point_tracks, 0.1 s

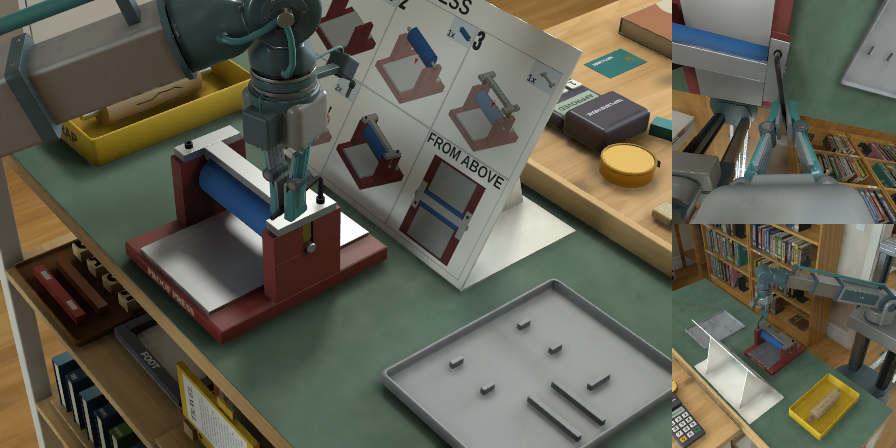R -49 -23 1141, 0 80 60, 81 35 -47, 5. Base. Camera 832, 0 -80 -60
0: (283.6, 99.7, 1.069)
1: (277.9, 196.5, 1.146)
2: (297.0, 204.6, 1.135)
base: (0.000, 0.000, 0.000)

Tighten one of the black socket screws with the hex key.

0: (270.8, 94.1, 1.077)
1: (268.5, 189.7, 1.156)
2: (280.3, 198.3, 1.144)
